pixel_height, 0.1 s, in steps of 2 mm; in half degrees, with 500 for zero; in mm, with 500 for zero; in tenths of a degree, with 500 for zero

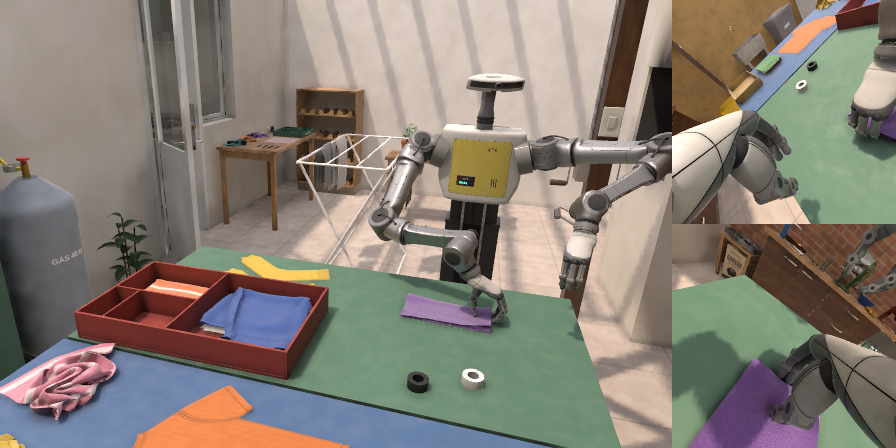R 491 775 1314, -1 100 0, 95 1 -32, 39, tips 14 23 134, 25 78 135, 7 78 135, -11 79 132. L 686 612 1235, 5 100 7, 53 -9 84, 34, tips 14 -26 134, 25 -76 135, 7 -76 135, -12 -77 132. Base. Camera 1595, 1 34 94, 100 -2 0

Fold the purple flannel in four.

R484314409500500500499t500500500i500499500m500499500r500499500 L566280491500500500501t500500500i500500500m500501500r500501500 B500500500
